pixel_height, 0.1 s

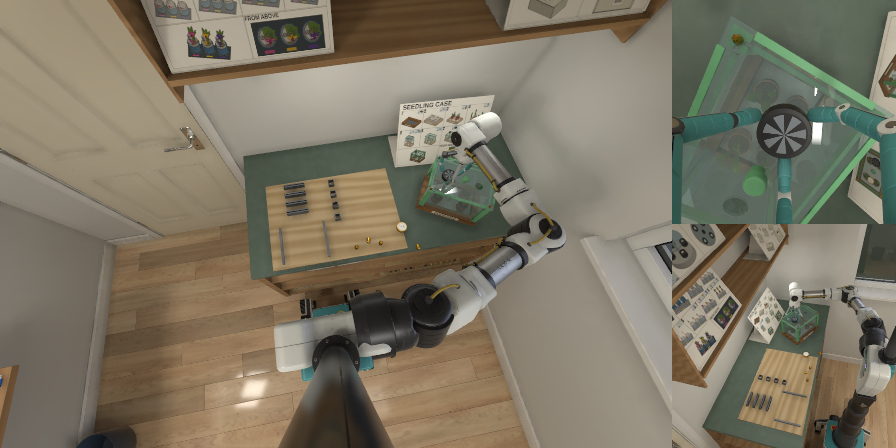R 465 971 588, 2 100 1, 35 -2 94, 55, tips 0 -33 199, 29 17 199, -30 18 199. Base. Camera 1160, -1 93 36, 100 1 0

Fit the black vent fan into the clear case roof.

R448175188500500500511t500493501i506503500m495502500 B500500500
